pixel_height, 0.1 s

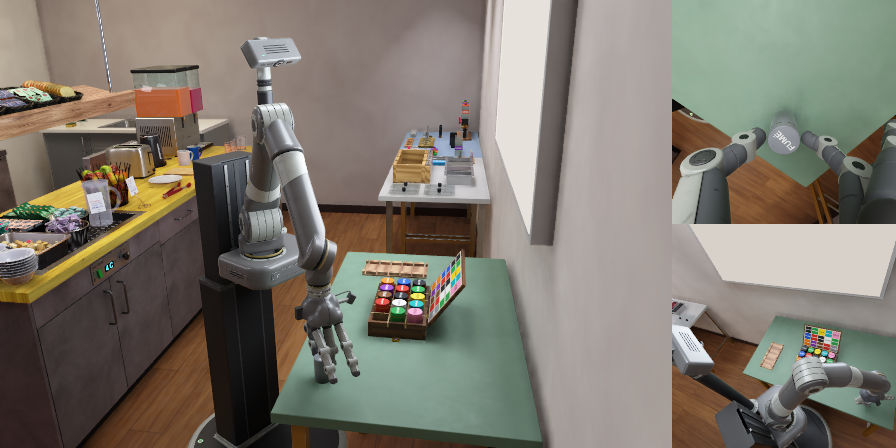R -58 793 1265, 1 100 -1, 45 -2 -89, 47, tips 0 -37 176, 30 124 157, 0 34 178, -30 125 157. Base. Camera 864, -1 33 95, 100 3 0

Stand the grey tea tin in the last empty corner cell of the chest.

R321356067500500500491t500505500i500499500m500495500r500500500 B500500500
